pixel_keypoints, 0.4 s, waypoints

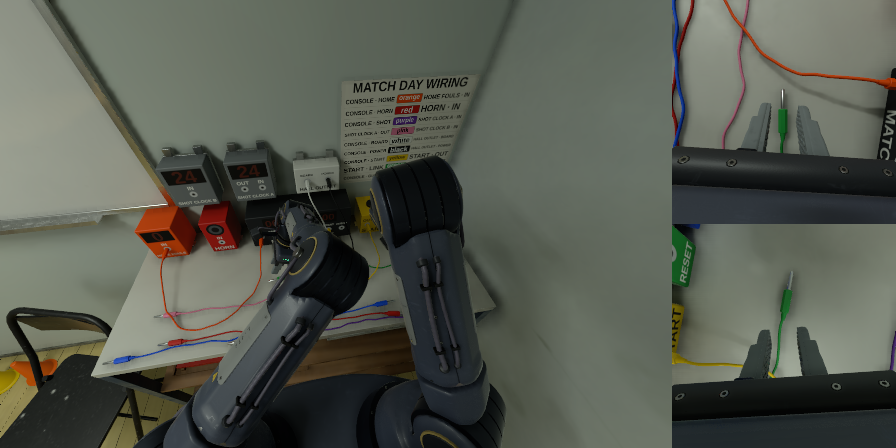R 211 82 779, 38 49 79, 45 64 -62, 26. L -191 131 756, -41 69 60, -22 -71 67, 26. Base. Camera 726, 0 -69 -72

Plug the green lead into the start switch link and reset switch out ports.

R568509560571530545578546544 L458527534446555527448572529 B500500500
